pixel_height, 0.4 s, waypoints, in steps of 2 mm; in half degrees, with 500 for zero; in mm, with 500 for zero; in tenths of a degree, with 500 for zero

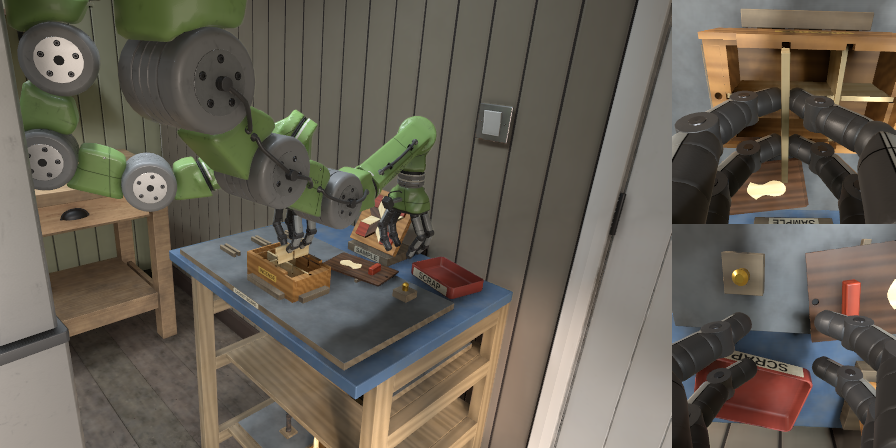R 179 428 1019, 0 100 0, -75 0 67, 41, tips 18 -29 147, 18 29 147, -18 29 147, -18 -29 147. L -73 426 1000, 0 100 0, -68 0 73, 0, tips 19 8 146, 18 -7 147, -18 -6 146, -18 9 146. Base. Camera 1347, 2 35 94, 100 -5 0

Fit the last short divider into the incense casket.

R403246459500500500501t500500499i500500500m500500500r500500500 L294245457499502500500t500483491i500525486m500524487r500478488 B500500500
